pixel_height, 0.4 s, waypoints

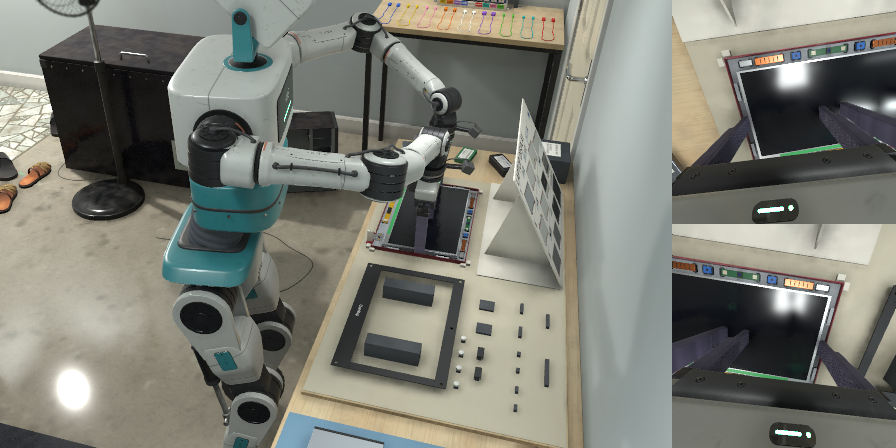R 232 966 1342, 2 100 6, -26 7 -96, 128. L 279 966 1515, -2 100 -7, -26 -7 -96, 128. Base. Camera 1003, 1 58 82, 100 -1 0

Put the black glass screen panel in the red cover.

R423231032501500500500 L433194031499500500500 B500500500
